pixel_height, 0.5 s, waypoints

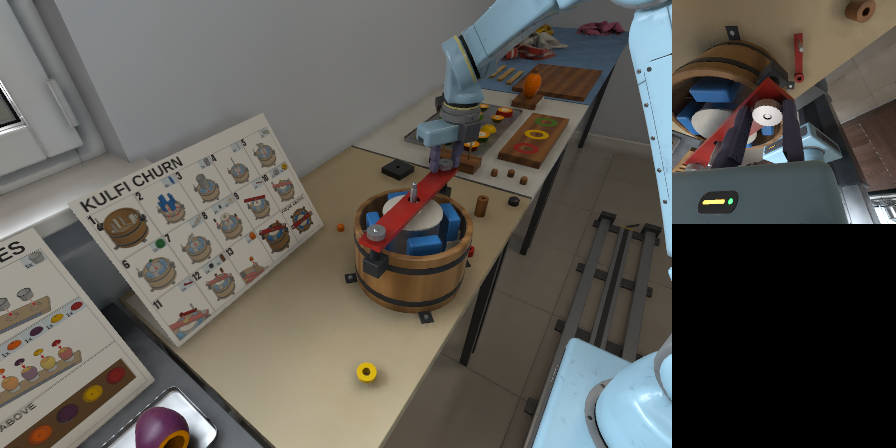R 212 362 643, 0 100 0, 94 0 34, 36. Base. Camera 564, -4 62 78, 100 6 0

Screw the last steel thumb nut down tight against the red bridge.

R451159202500475500500 B500500500
